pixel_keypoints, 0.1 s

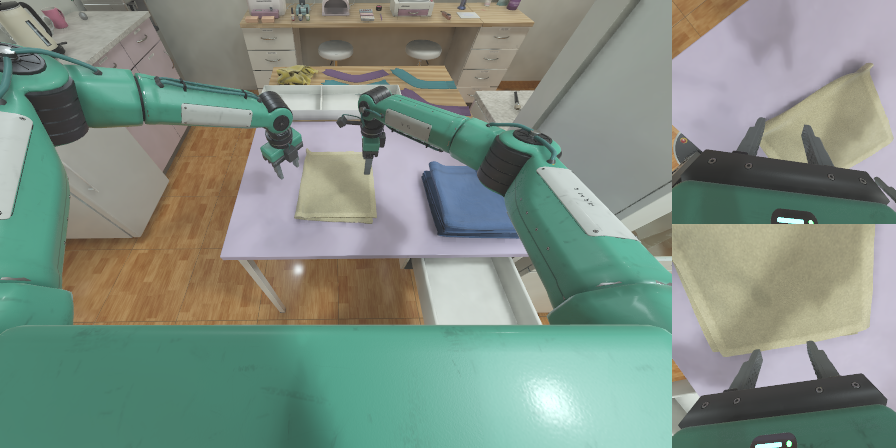R 105 -207 813, 0 56 83, 4 -83 56, 66. L -151 -173 749, -2 43 90, 68 -66 32, 54. Base. Head 0 56. Camera 1489, 0 -55 -83

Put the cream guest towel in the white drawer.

R533368515529426514529400513 L449372528464404526448428517 B500500500
